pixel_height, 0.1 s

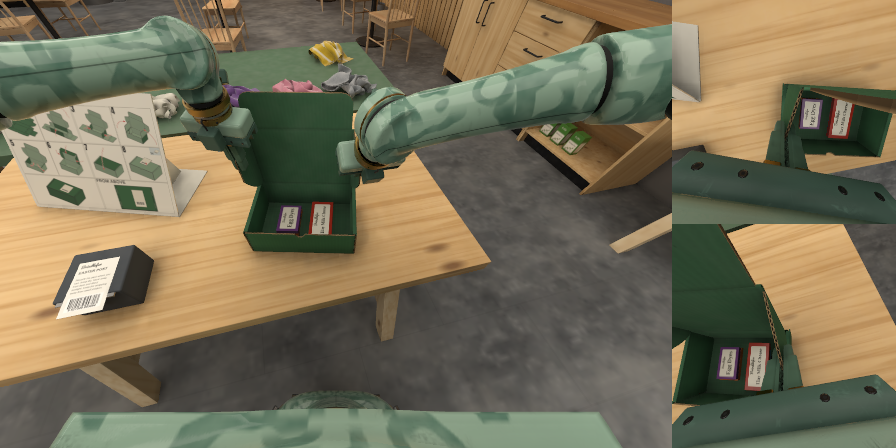R 49 350 402, -10 83 55, 98 -1 19, 2. L -203 334 409, 2 99 14, 98 1 -19, 2. Base. Head 0 53. Camera 529, 0 80 60, 100 0 0

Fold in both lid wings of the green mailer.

R350176171511526501498 L245168189512473498498 B500500500 E499500
